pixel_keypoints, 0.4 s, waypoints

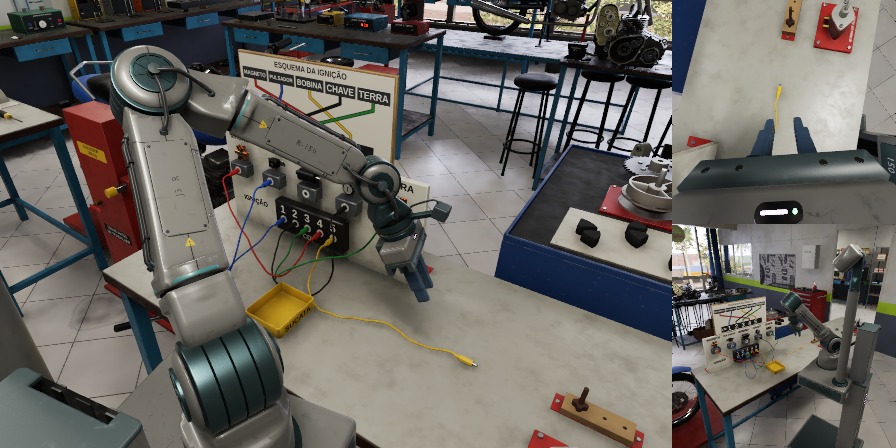R 157 115 824, 42 83 35, -34 51 -79, 27. Base. Camera 714, -1 -84 -54

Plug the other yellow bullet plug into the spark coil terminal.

R608595580633664559622687568 B500500500
